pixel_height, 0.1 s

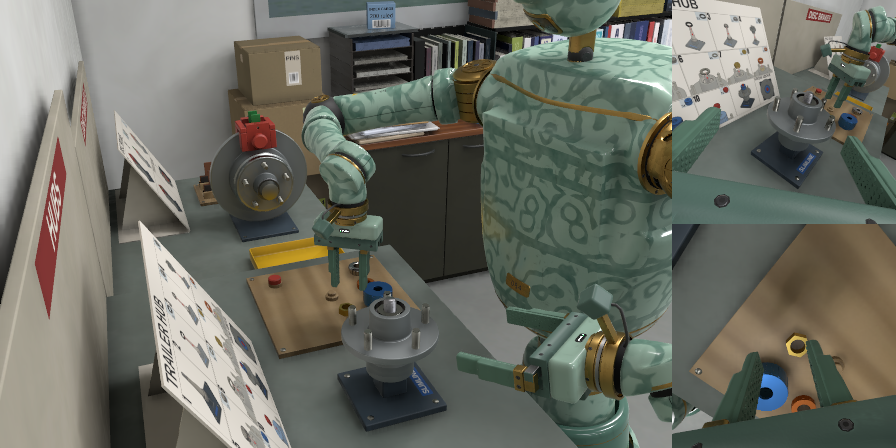R 3 585 1021, -1 100 -4, -96 0 29, 40. L 172 461 656, -75 18 64, 65 0 76, 110. Base. Camera 664, -1 42 91, 100 4 0

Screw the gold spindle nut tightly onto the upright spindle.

R345284059503495500500 L493338203 B500500500
